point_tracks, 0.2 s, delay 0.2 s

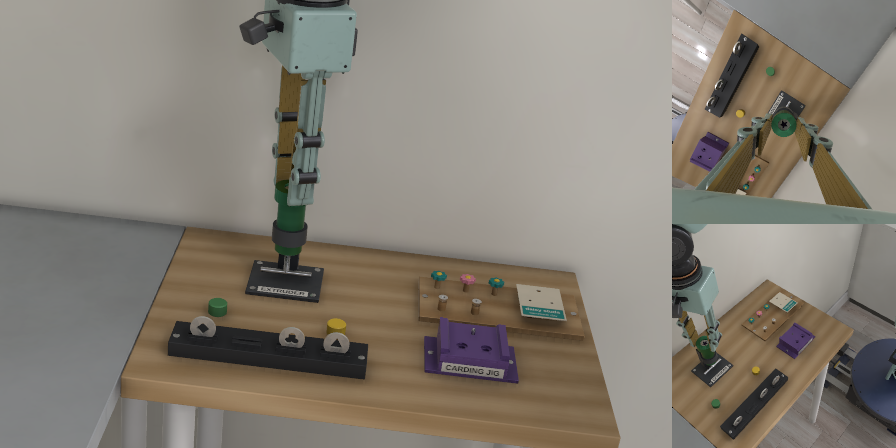R -55 -61 1403, -10 89 44, -34 -45 83, 47. Camera 734, 10 -89 -44
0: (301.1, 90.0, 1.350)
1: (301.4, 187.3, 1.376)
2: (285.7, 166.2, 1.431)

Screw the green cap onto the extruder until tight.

0: (301.0, 90.0, 1.350)
1: (286.2, 185.0, 1.378)
2: (300.3, 168.5, 1.429)
